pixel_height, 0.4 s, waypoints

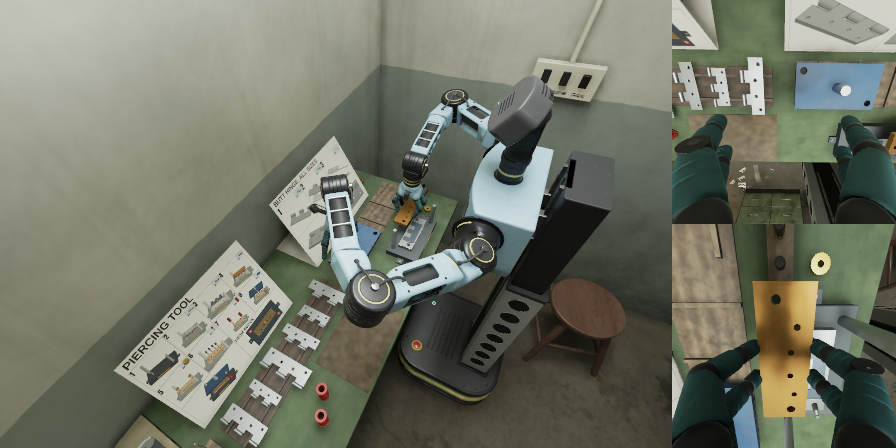R 205 911 852, 0 100 0, 87 0 -50, 45, tips 19 -30 130, 19 32 131, -19 31 131, -19 -30 131. L -45 781 608, 0 100 0, 49 0 87, 112, tips 19 66 131, 19 -66 131, -19 -66 131, -19 66 131. Base. Camera 1002, -6 75 66, 100 8 0

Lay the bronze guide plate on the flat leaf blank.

R412214106499501500485t500529490i500457480m500457480r500541481 L340241221500500500500 B500499500
